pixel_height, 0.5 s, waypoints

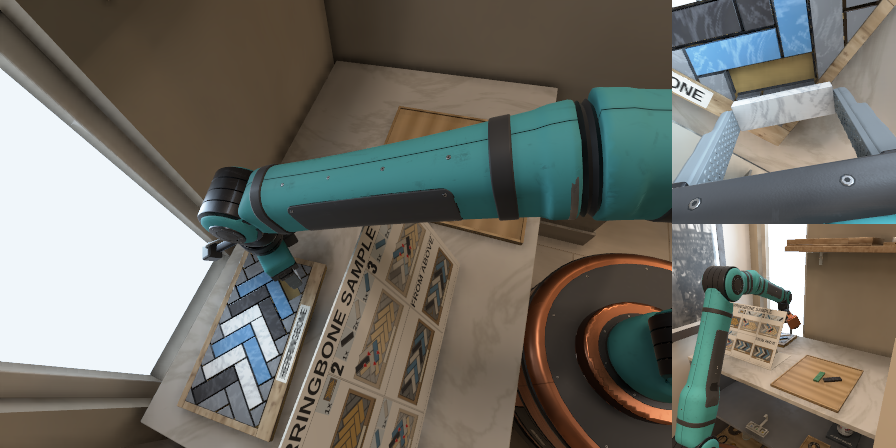R -182 577 228, 0 100 1, -50 0 86, 80. Base. Camera 649, -13 88 47, 99 14 0

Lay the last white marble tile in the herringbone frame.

R282275050499501501490 B500500500
